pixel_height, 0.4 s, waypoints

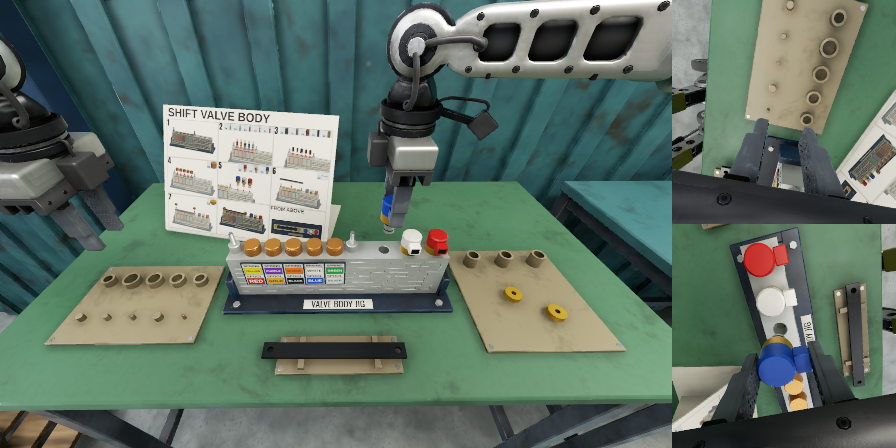R 88 236 320, 0 100 0, 1 0 -100, 44. L -326 241 271, 0 100 1, -1 -1 100, 30. Base. Head -8 40. Camera 442, 0 64 77, 100 0 0

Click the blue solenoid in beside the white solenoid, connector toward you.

R388223175501500500490 L102231200499501500500 B499500500
